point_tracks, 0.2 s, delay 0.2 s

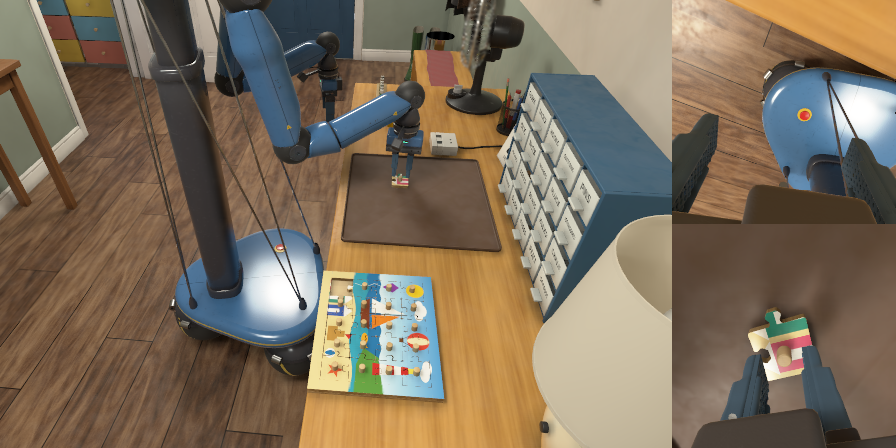R 185 -149 1277, -1 77 64, 98 12 -14, 28. L -26 -387 1546, 0 77 64, 13 64 -76, 94. Base. Camera 750, 0 -77 -64
0: (404.6, 132.2, 1.201)
1: (391.7, 169.4, 1.280)
2: (408.6, 171.2, 1.274)
10: (327.1, 76.1, 1.470)
11: (329.4, 117.9, 1.503)
12: (325.6, 103.0, 1.590)
base: (0.000, 0.000, 0.000)

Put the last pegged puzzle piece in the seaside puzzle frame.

0: (404.4, 134.7, 1.205)
1: (391.6, 171.6, 1.285)
2: (408.5, 173.3, 1.278)
10: (327.1, 76.1, 1.469)
11: (329.3, 117.9, 1.503)
12: (325.5, 103.0, 1.590)
